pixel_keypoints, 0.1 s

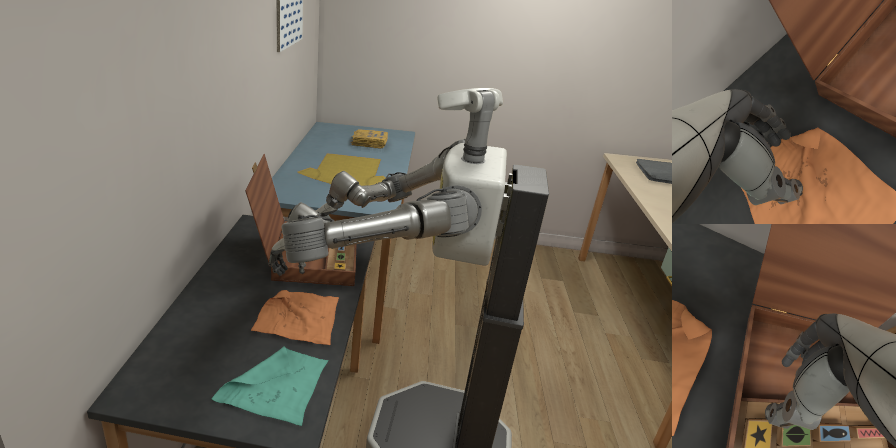R -51 61 1947, 12 96 26, -89 -2 46, 34, tips 13 16 134, 16 85 135, 7 47 80, -11 43 71. L -144 148 1771, 23 86 46, 89 1 -46, 54, tips 13 -16 134, 25 -86 135, 7 -85 135, -11 -86 131. Base. Camera 1118, 4 -88 -46

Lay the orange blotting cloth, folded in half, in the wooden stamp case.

R481476500t499500500i500500500m500500500r500500501 L446519500464566501448564499t500500500i500500500m500500500r500500500 B498488564
